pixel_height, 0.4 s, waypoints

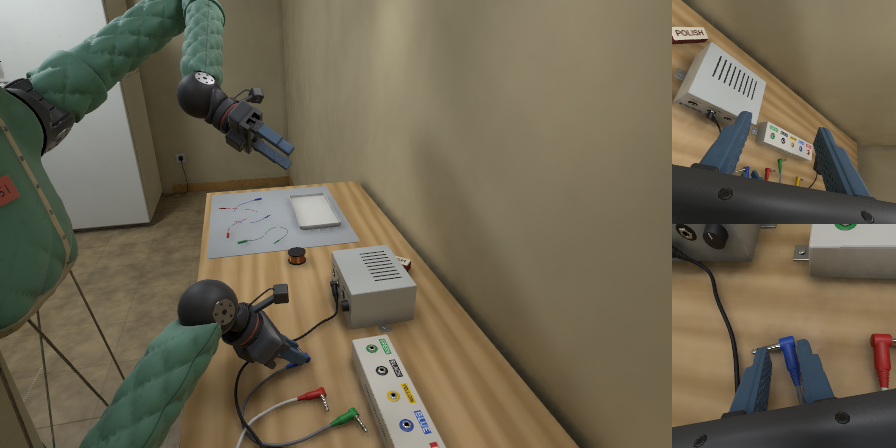R -74 543 579, 57 74 35, 53 0 -85, 26. L -99 236 796, 82 52 -25, 18 -64 -74, 60. Camera 570, 0 44 90, 100 0 0

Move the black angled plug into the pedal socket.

R293319102 L285155334
